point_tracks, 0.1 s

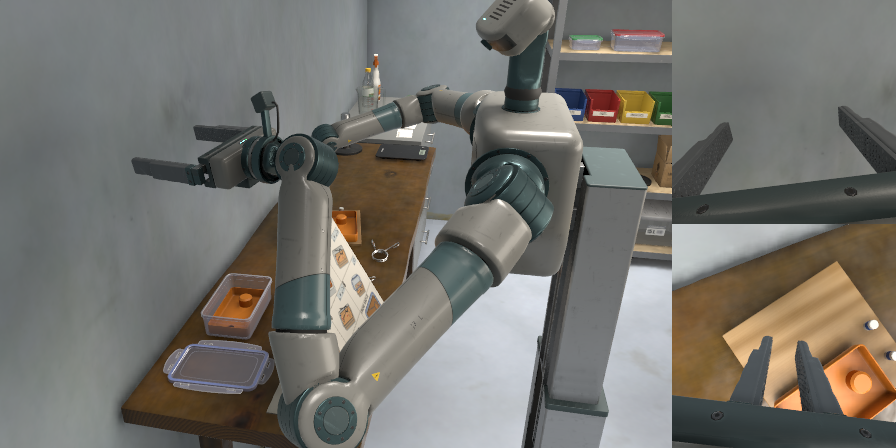R -100 -62 1911, -27 71 65, 68 -33 65, 28. L -261 -121 961, -85 -14 50, 50 -47 72, 128. Base. Camera 907, -2 -90 -44
0: (313.2, 174.7, 1.833)
1: (298.2, 205.8, 1.895)
2: (309.1, 201.1, 1.926)
10: (229.4, 154.0, 0.901)
11: (202.5, 130.9, 1.015)
12: (137.7, 166.2, 0.907)
base: (0.000, 0.000, 0.000)

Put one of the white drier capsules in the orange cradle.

0: (321.0, 168.7, 1.894)
1: (306.6, 198.7, 1.959)
2: (317.7, 194.5, 1.988)
10: (229.3, 154.2, 0.901)
11: (202.4, 130.9, 1.014)
12: (137.7, 166.3, 0.907)
